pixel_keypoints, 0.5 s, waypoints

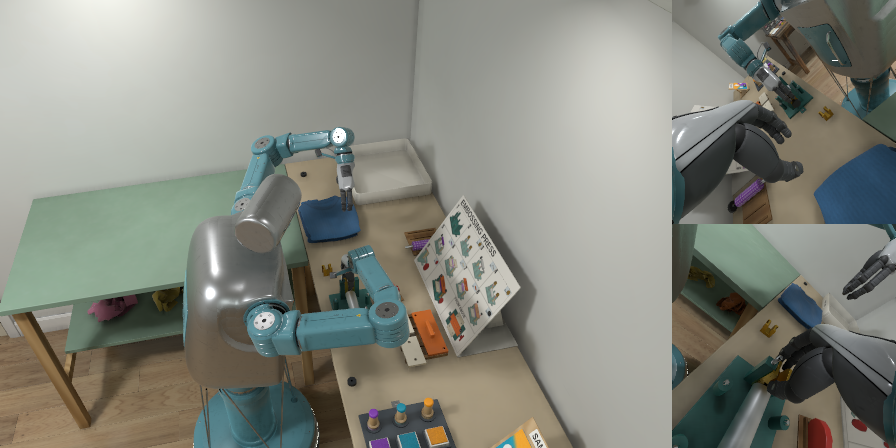R 42 184 1849, 0 77 64, -17 -63 75, 26, tips 15 26 124, 24 68 125, 6 67 125. L 31 -73 1978, 3 76 65, -18 -64 75, 41, tips 15 -19 124, 24 -75 125, 6 -75 125. Base. Camera 1423, -3 -76 -65

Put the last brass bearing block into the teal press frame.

R512541498513592496511573500t500497500i500503500m500503500 L507424500506460498510474502t500500500i500500500m500500500 B500500500
